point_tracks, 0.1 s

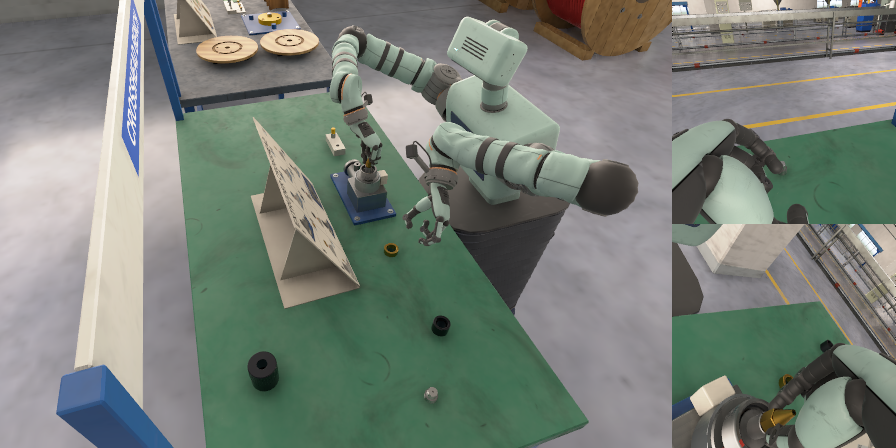R 93 -170 1145, 0 71 71, 58 58 -57, 3, tips 5 28 104, 15 48 105, 5 38 52. L 154 25 841, -61 72 33, -43 -65 63, 20, tips 14 -17 90, 14 -62 91, 5 -37 62. Base. Camera 849, 1 -70 -71
0: (371.6, 122.3, 1.060)
1: (366.3, 158.7, 1.151)
2: (371.5, 162.8, 1.138)
3: (0.005, 0.028, 0.104)
4: (0.015, 0.048, 0.105)
5: (0.005, 0.038, 0.052)
10: (454.0, 190.8, 0.802)
11: (406.6, 228.8, 0.854)
12: (417.3, 242.0, 0.829)
13: (0.014, -0.017, 0.090)
14: (0.014, -0.062, 0.091)
15: (0.005, -0.037, 0.062)
base: (0.000, 0.000, 0.000)

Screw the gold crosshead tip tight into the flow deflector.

0: (371.3, 120.0, 1.053)
1: (365.6, 156.7, 1.145)
2: (371.0, 160.9, 1.132)
3: (0.005, 0.027, 0.103)
4: (0.014, 0.049, 0.105)
10: (450.4, 190.8, 0.837)
11: (405.5, 227.7, 0.889)
12: (415.9, 240.3, 0.864)
15: (0.005, -0.037, 0.063)
